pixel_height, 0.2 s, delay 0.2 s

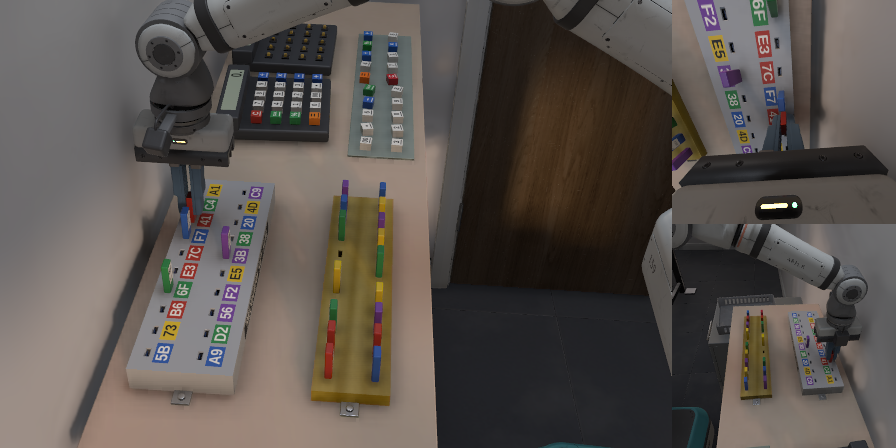R -167 609 818, -1 100 0, -100 -1 6, 7. Camera 636, 2 62 79, 100 -3 0

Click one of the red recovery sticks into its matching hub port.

R191202027500500500515
